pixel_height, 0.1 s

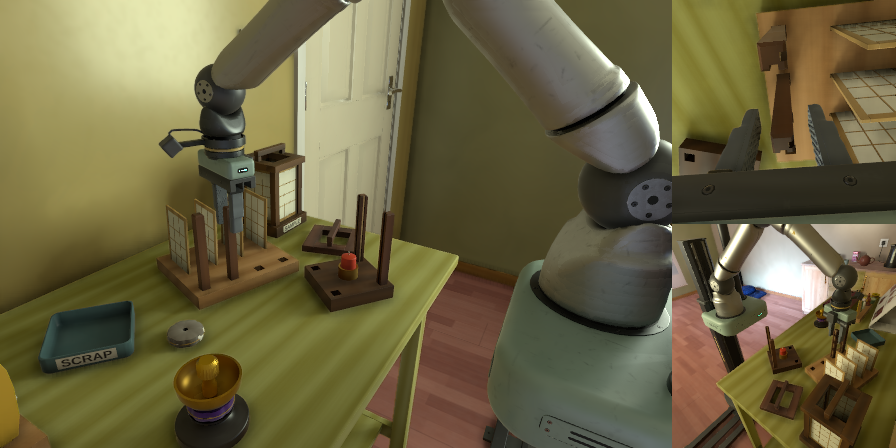R -177 302 687, 0 100 0, -67 0 74, 39. Base. Camera 442, 2 40 92, 100 -4 0

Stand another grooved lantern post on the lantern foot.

R228223135500500500461 B500500500
